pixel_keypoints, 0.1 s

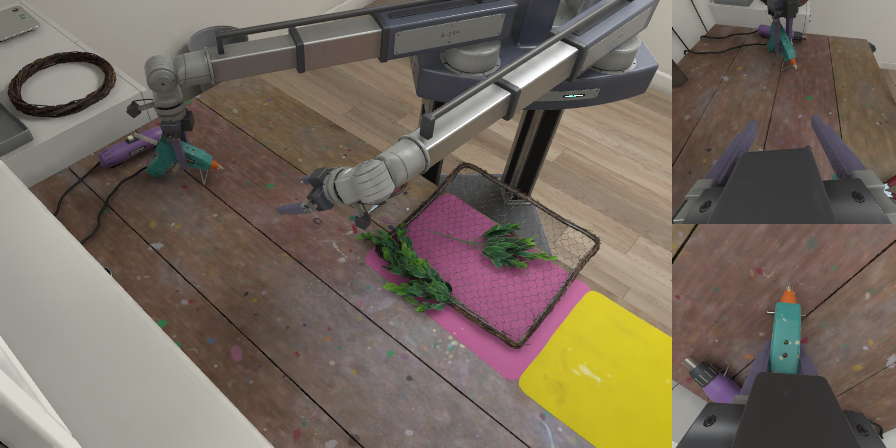R -364 -158 1316, 0 65 76, -1 76 -65, 32. L -84 -60 1118, -61 5 79, 54 -70 46, 80. Camera 959, 0 -65 -76

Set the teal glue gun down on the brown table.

R338343500351397492348406507 L494447500472431500445480500
